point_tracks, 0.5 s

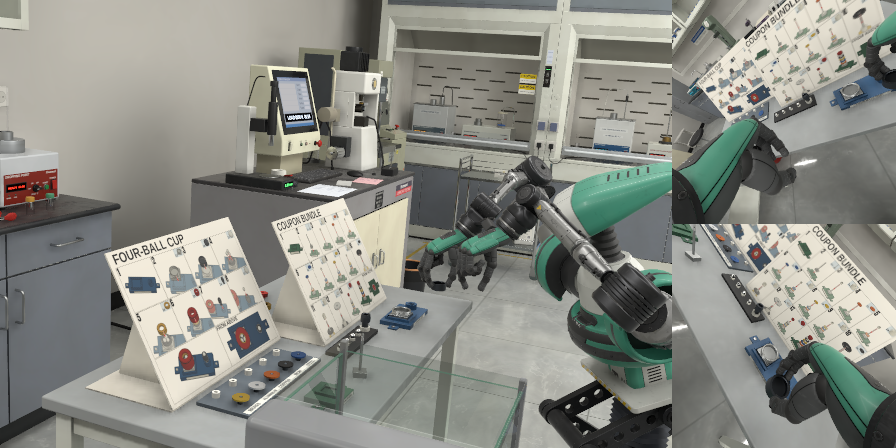R 259 146 1885, -8 98 21, -99 -6 -9, 31, tips 16 22 124, 24 68 126, 7 68 126, -10 43 56, -22 41 51. L 300 132 1629, -8 98 19, 99 9 -8, 9, tips 15 -29 125, 15 -64 125, 6 -44 74, -10 -40 66, -21 -39 60. Base. Camera 612, 7 -98 -20
0: (442.5, 234.4, 1.860)
1: (447.4, 281.1, 1.887)
2: (427.5, 280.0, 1.882)
3: (0.016, 0.022, 0.124)
4: (0.024, 0.068, 0.126)
5: (0.007, 0.068, 0.126)
6: (-0.010, 0.043, 0.056)
7: (-0.022, 0.041, 0.051)
10: (478.5, 229.6, 1.606)
11: (479.0, 283.9, 1.628)
12: (465.5, 282.5, 1.630)
13: (0.015, -0.029, 0.125)
14: (0.015, -0.064, 0.125)
15: (0.006, -0.044, 0.074)
16: (-0.010, -0.040, 0.066)
17: (-0.021, -0.039, 0.060)
base: (0.000, 0.000, 0.000)

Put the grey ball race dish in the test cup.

0: (408.4, 241.3, 1.844)
1: (411.1, 288.2, 1.870)
2: (396.8, 287.6, 1.865)
3: (0.017, 0.038, 0.121)
4: (0.023, 0.059, 0.124)
5: (0.006, 0.061, 0.123)
7: (-0.021, 0.040, 0.051)
10: (478.0, 229.6, 1.606)
11: (478.7, 283.9, 1.629)
12: (465.0, 282.5, 1.631)
14: (0.015, -0.064, 0.126)
15: (0.006, -0.043, 0.074)
